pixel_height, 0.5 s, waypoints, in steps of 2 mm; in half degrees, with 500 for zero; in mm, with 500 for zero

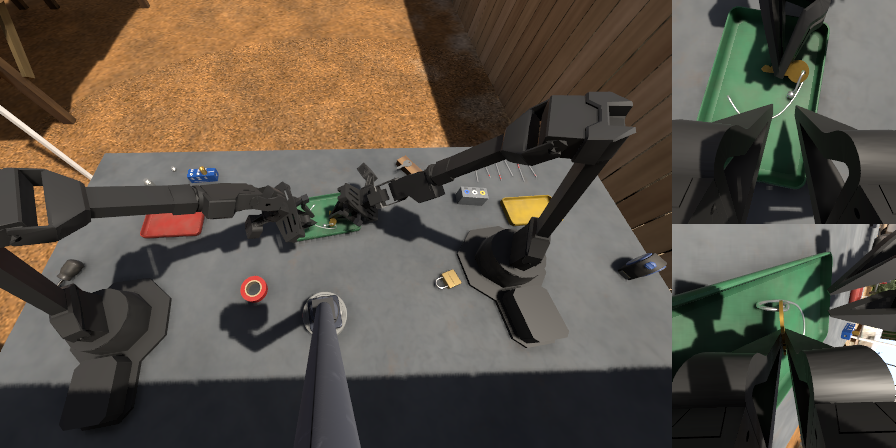R -10 625 360, -78 62 1, -62 -78 0, 1. L -66 600 331, 52 83 20, 33 2 -94, 20. Camera 1509, 0 88 47, 100 0 0

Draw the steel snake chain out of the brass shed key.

R333214443500500500499 L321223441500501500500
